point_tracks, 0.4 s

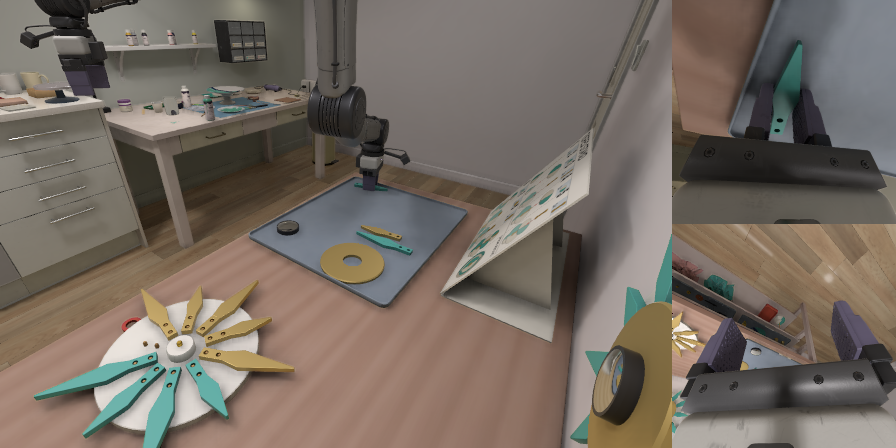R -578 -326 774, -2 86 52, -23 -51 83, 94. L 110 -127 1053, -2 86 52, -34 48 -81, 24. Base. Camera 451, 2 -86 -52
0: (70.7, 26.1, 0.712)
1: (80.9, 89.3, 0.727)
2: (99.6, 81.7, 0.822)
10: (372.1, 147.2, 0.991)
11: (367.5, 186.3, 1.035)
12: (371.0, 181.0, 1.071)
base: (0.000, 0.000, 0.000)

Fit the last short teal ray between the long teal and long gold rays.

10: (372.2, 142.9, 0.984)
11: (368.5, 181.0, 1.037)
12: (370.1, 178.6, 1.054)
